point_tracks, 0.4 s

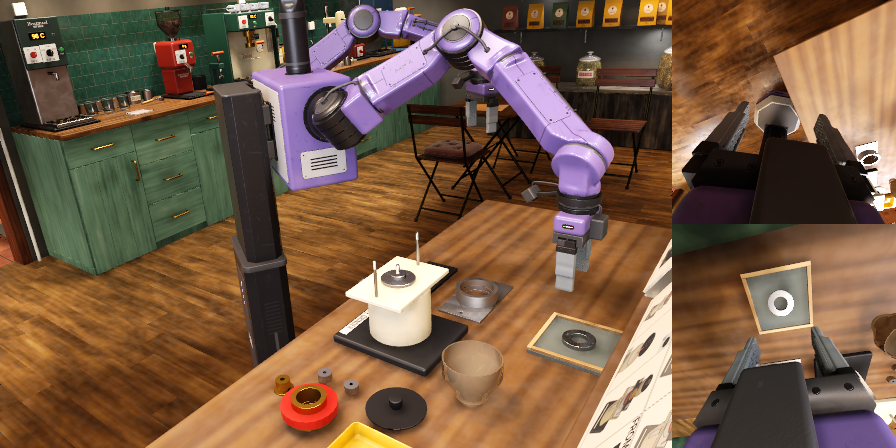R 418 87 984, 9 92 38, -62 35 -70, 74. L 422 -288 1615, 8 92 38, 32 34 -89, 94. Base. Camera 633, -8 -92 -38
0: (577.0, 209.0, 0.938)
1: (579.9, 261.7, 1.017)
2: (562.8, 283.5, 0.951)
10: (480.9, 81.8, 1.570)
11: (491.3, 127.5, 1.565)
12: (469.7, 120.5, 1.666)
base: (0.000, 0.000, 0.000)

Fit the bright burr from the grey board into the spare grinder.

0: (581.9, 243.7, 0.951)
1: (584.3, 293.0, 1.030)
2: (567.7, 316.7, 0.964)
10: (481.1, 82.0, 1.570)
11: (491.5, 127.6, 1.565)
12: (470.0, 120.7, 1.666)
base: (0.000, 0.000, 0.001)
